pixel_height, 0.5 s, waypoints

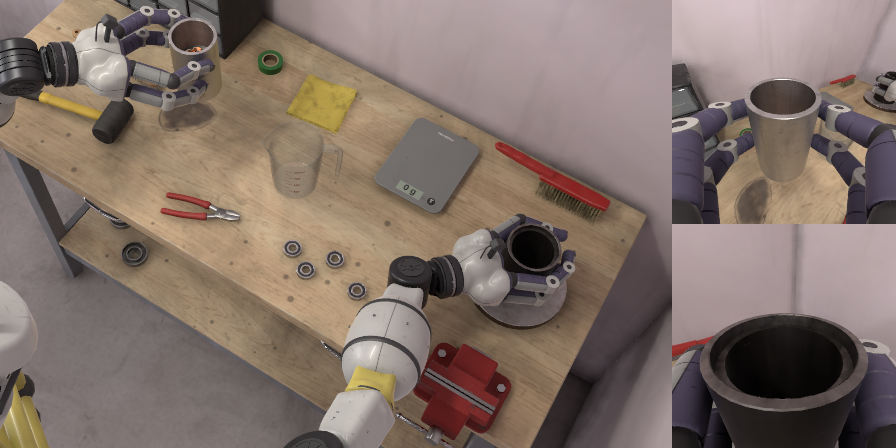R 539 1535 820, 95 13 29, 29 0 -96, 21, tips 29 -24 232, 29 22 226, -29 22 229, -29 -21 231. L -221 1344 1148, 88 30 37, 39 0 -92, 86, tips 29 54 234, 29 -58 234, -29 -58 234, -29 54 234. Camera 1636, 5 87 50, 100 -5 0

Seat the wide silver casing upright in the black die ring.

R555255097500499501612t500447502i500559507m500555505r500443503 L235072305501511497485t500473493i500543489m500543489r500461490
